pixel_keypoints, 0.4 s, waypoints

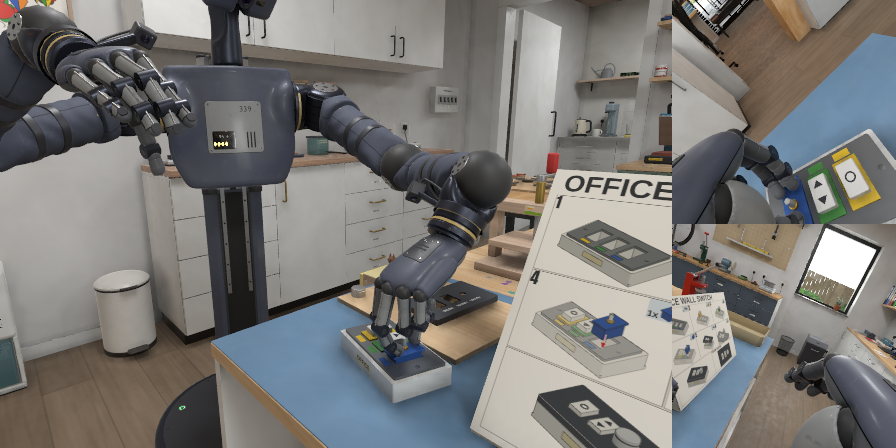R -173 -82 422, 51 86 7, 54 -26 -80, 96, tips 15 -12 123, 21 106 124, 4 106 125, -13 107 122, -28 104 102. L 86 145 522, 1 97 23, 87 -12 48, 18, tips 15 -31 124, 24 -63 125, 6 -63 126, -10 -40 66, -21 -39 59. Base. Camera 315, -2 -97 -23

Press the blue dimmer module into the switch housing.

R268225498 L569551507576679505556689510t500499500i500500500m500500500r500500500l500500500 B500500500
